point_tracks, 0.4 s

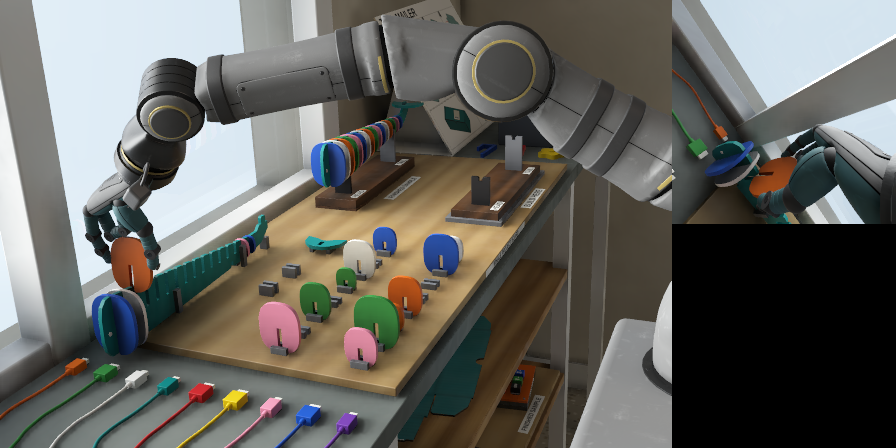R -232 38 973, 14 85 50, -91 -9 41, 33, tips 12 7 104, 12 67 105, 5 38 53. Base. Camera 457, -6 -94 -34
0: (96.4, 161.1, 0.913)
1: (146.2, 259.3, 0.962)
2: (107.8, 254.4, 0.984)
3: (0.012, 0.007, 0.104)
4: (0.012, 0.067, 0.105)
5: (0.005, 0.038, 0.053)
base: (0.000, 0.000, 0.000)

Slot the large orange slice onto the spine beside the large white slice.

0: (100.2, 191.7, 0.922)
1: (144.4, 286.4, 0.974)
2: (116.9, 282.7, 0.990)
3: (0.014, 0.027, 0.102)
4: (0.014, 0.049, 0.102)
